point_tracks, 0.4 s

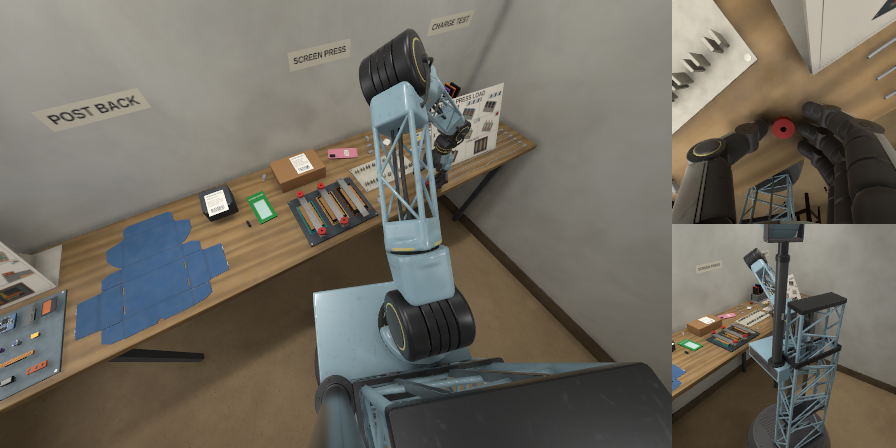R 423 -202 1042, 0 52 85, 98 16 -10, 42, tips 0 -34 176, 30 32 178, 0 32 179, -30 32 178. Base. Camera 805, 0 -53 -85
0: (436.0, 159.8, 0.939)
1: (419.3, 178.6, 1.045)
2: (432.9, 180.5, 1.039)
3: (0.000, -0.034, 0.176)
4: (0.030, 0.032, 0.178)
5: (0.000, 0.032, 0.179)
6: (-0.030, 0.032, 0.178)
base: (0.000, 0.000, 0.000)

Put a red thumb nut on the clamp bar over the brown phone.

0: (435.8, 160.0, 0.939)
1: (420.0, 178.8, 1.045)
2: (431.7, 180.4, 1.039)
3: (0.000, -0.029, 0.176)
4: (0.030, 0.027, 0.178)
5: (0.000, 0.026, 0.179)
6: (-0.030, 0.027, 0.178)
